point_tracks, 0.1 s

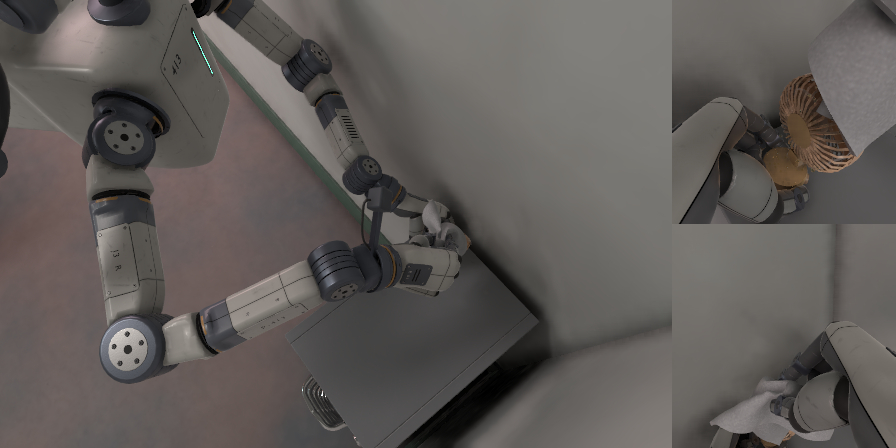R 166 24 687, 35 -32 88, 90 38 -22, 0, tips 11 37 125, 16 55 126, 6 45 63, -11 43 56, -22 42 51. L 207 58 873, 29 91 28, -96 29 3, 21, tips 17 -22 124, 15 -72 125, 6 -45 63, -10 -43 56, -22 -41 51. Camera 855, -7 -39 -92
0: (427.7, 269.6, 0.581)
1: (434.3, 235.5, 0.689)
2: (446.4, 240.5, 0.684)
3: (0.011, 0.037, 0.125)
4: (0.016, 0.055, 0.126)
5: (0.006, 0.045, 0.063)
6: (-0.011, 0.043, 0.056)
7: (-0.022, 0.042, 0.051)
10: (424.4, 196.2, 0.839)
11: (428.4, 255.1, 0.873)
12: (448.3, 249.1, 0.872)
13: (0.017, -0.022, 0.124)
14: (0.015, -0.072, 0.125)
15: (0.006, -0.045, 0.063)
16: (-0.010, -0.043, 0.056)
17: (-0.022, -0.041, 0.051)

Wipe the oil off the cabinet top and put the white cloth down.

0: (431.4, 267.5, 0.582)
1: (437.4, 233.8, 0.689)
2: (449.5, 238.7, 0.685)
3: (0.020, 0.078, 0.103)
4: (0.025, 0.013, 0.100)
10: (424.5, 196.6, 0.840)
11: (431.9, 254.2, 0.875)
12: (444.6, 250.4, 0.874)
13: (0.019, -0.056, 0.112)
14: (0.020, -0.039, 0.113)
16: (-0.011, -0.043, 0.055)
17: (-0.021, -0.041, 0.052)
